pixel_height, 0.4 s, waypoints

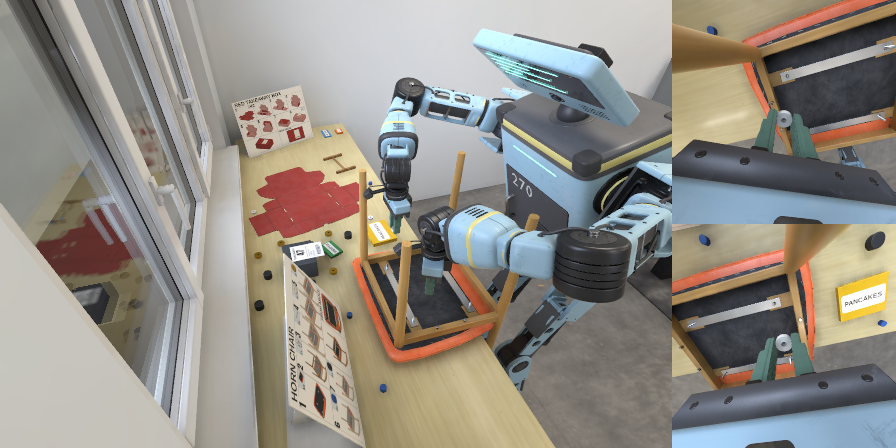R 142 732 892, 1 100 0, -22 0 98, 21. L 202 733 641, 1 100 0, 27 0 96, 21. Base. Camera 945, -4 62 78, 100 6 0

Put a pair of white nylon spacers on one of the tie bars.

R385254116499499501479 L412306115500522500480
